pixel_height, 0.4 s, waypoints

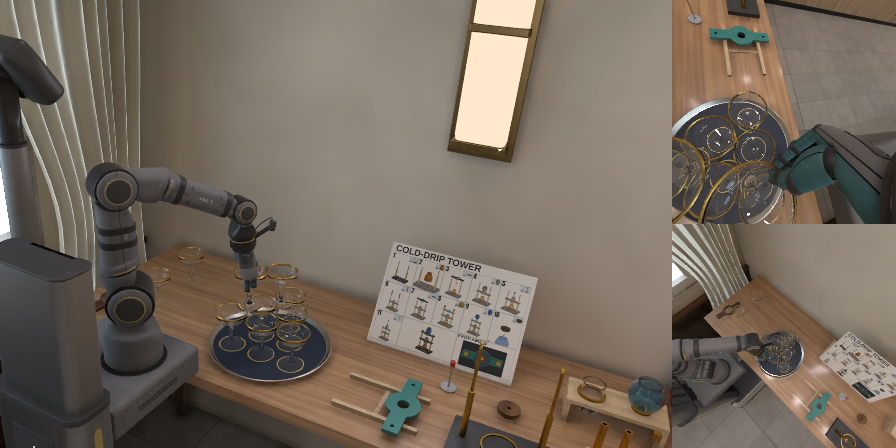R -160 749 1328, -1 82 57, 17 56 -81, 0, tips 13 33 104, 17 45 105, 3 44 105. Base. Camera 977, 3 39 92, 100 -8 0

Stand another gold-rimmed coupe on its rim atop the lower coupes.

R252289205501500499500t501511496i500493497m501497499 B500500500
